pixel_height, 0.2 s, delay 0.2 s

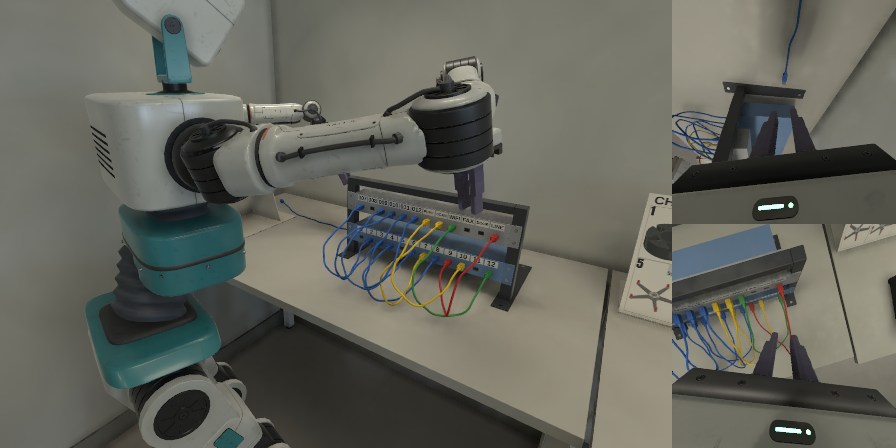R 282 250 747, 23 97 12, 48 0 -88, 23. L 38 329 1256, 47 87 -16, 33 0 95, 23. Base. Camera 530, 0 36 93, 100 0 0

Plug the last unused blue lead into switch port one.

R470204279 L344205102500501500505
